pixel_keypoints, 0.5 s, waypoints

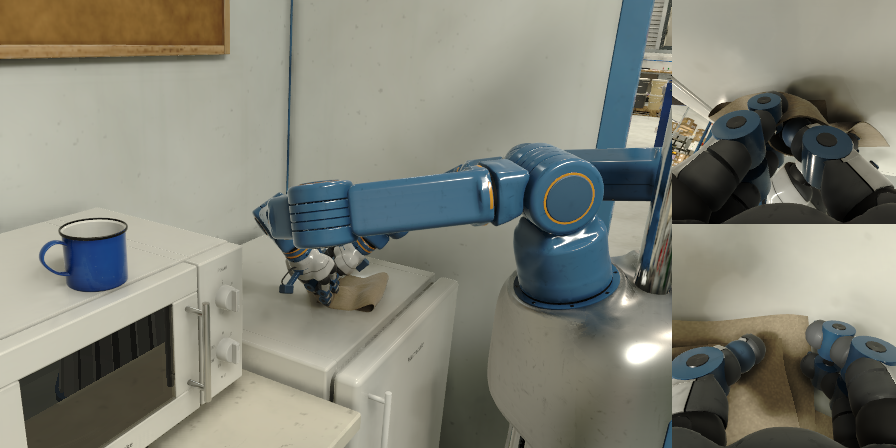R -30 118 1416, -71 60 38, 6 -48 87, 29, tips 0 -26 116, 16 25 118, -15 25 118. L -23 141 1296, 43 72 54, -79 1 61, 0, tips 0 5 117, 18 -6 119, -17 -8 119. Camera 1426, 5 -95 -31

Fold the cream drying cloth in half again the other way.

R524531497487582503487570491t500509500i500490500m500490500 L463539500t500485489i497510494m502511494
